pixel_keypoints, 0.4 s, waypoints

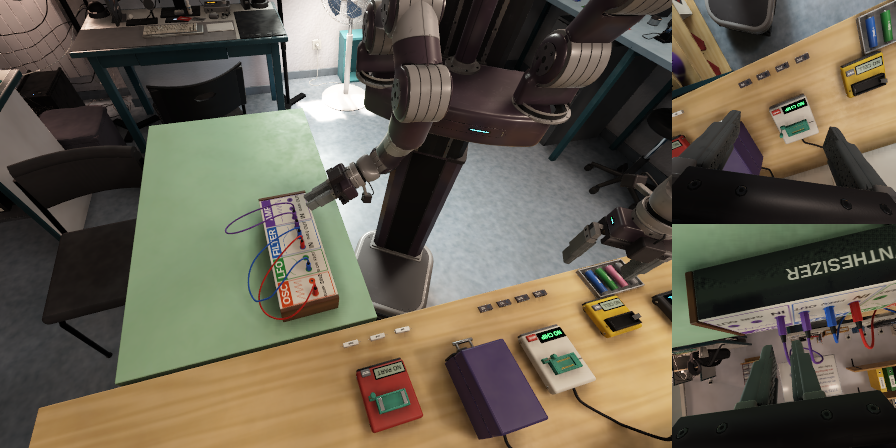R -67 -62 856, -86 47 21, 28 76 -58, 19. L 496 73 599, -4 60 80, 95 27 -16, 94. Base. Camera 765, 4 -61 -79

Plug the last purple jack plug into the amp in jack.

R520398430479418478489463424 L812499500793570500728543500 B500500500
